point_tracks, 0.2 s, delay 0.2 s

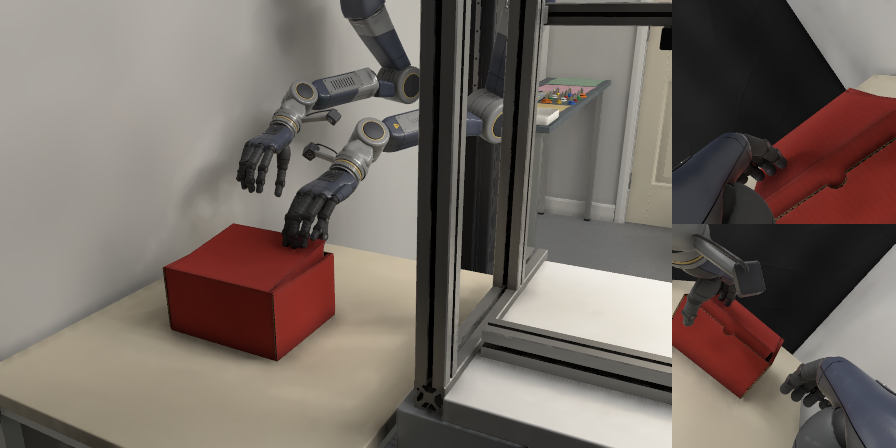R -138 -72 1376, -13 99 -1, -39 -6 -92, 74, tips 15 2 124, 21 91 126, 4 92 125, -13 92 121, -27 92 108. L -53 32 1163, -21 98 -2, 48 12 87, 80, tips 15 1 124, 21 -94 126, 4 -94 125, -12 -95 122, -27 -95 107. Base. Camera 549, -3 -94 -34
0: (274.7, 128.9, 1.377)
1: (278.0, 189.8, 1.419)
2: (255.5, 184.9, 1.333)
3: (0.015, 0.002, 0.124)
4: (0.021, 0.091, 0.126)
5: (0.004, 0.092, 0.125)
6: (-0.013, 0.092, 0.121)
7: (-0.027, 0.092, 0.108)
10: (319.3, 173.1, 1.165)
11: (319.1, 244.1, 1.206)
12: (288.6, 238.4, 1.120)
13: (0.015, 0.001, 0.124)
14: (0.021, -0.094, 0.126)
15: (0.004, -0.094, 0.125)
16: (-0.012, -0.095, 0.122)
17: (-0.027, -0.095, 0.107)
base: (0.000, 0.000, 0.000)

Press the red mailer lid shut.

0: (274.7, 128.9, 1.377)
1: (278.1, 189.8, 1.419)
2: (255.5, 185.0, 1.333)
3: (0.015, 0.003, 0.124)
5: (0.004, 0.091, 0.125)
6: (-0.013, 0.091, 0.121)
7: (-0.027, 0.093, 0.108)
10: (319.1, 177.7, 1.167)
11: (319.7, 247.9, 1.209)
12: (289.6, 243.9, 1.124)
14: (0.021, -0.092, 0.126)
15: (0.004, -0.093, 0.125)
16: (-0.013, -0.095, 0.122)
17: (-0.028, -0.096, 0.107)
